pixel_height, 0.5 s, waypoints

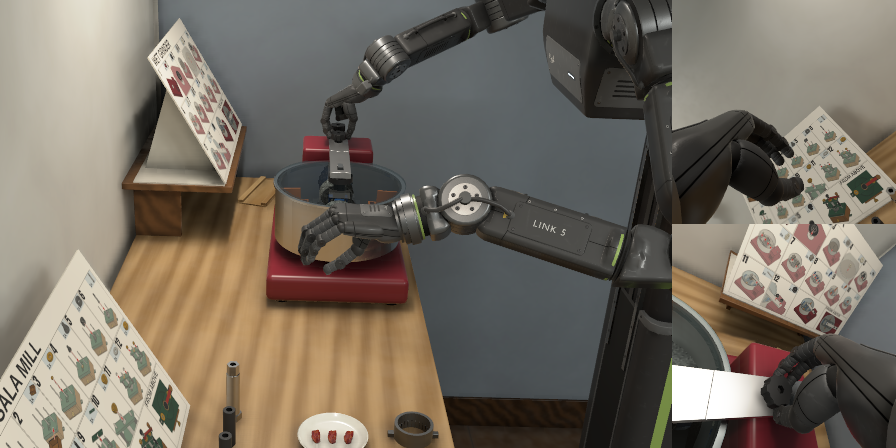R 32 550 1714, 0 100 0, -85 0 52, 22, tips 3 22 103, 20 57 105, 4 56 105, -8 34 48, -18 34 44. L 1 491 997, -57 82 -2, 82 57 2, 22, tips 12 -22 104, 18 -57 106, 3 -57 106, -11 -58 102, -23 -59 92. Base. Camera 795, 2 40 91, 100 -5 0

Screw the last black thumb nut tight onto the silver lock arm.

R338135242500488500515t509492501i500507500m500507500r500499503l501499500 L318258304500500500500i500500500m500500500l499500500 B500500500
